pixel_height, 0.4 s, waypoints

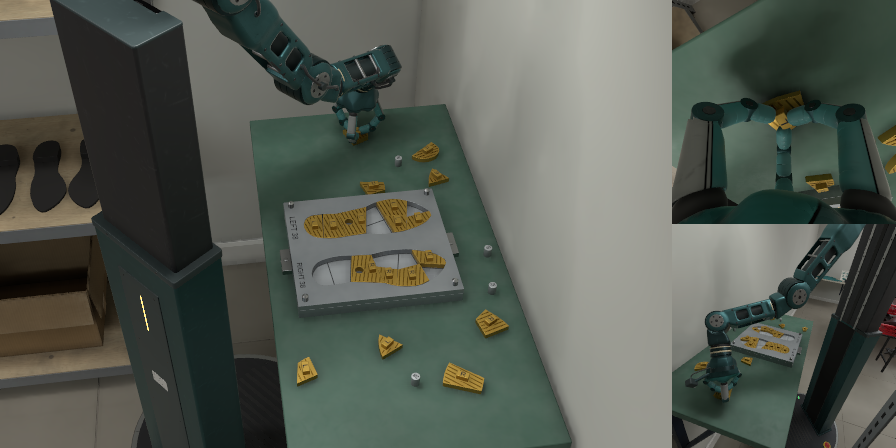R 48 1329 1654, 0 100 0, 72 0 -69, 16, tips 0 -20 136, 12 7 136, -14 8 136. Base. Camera 1339, 0 70 71, 100 0 0

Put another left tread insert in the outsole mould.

R356126034501499501485t500513491i483490485m518490485 B500500500
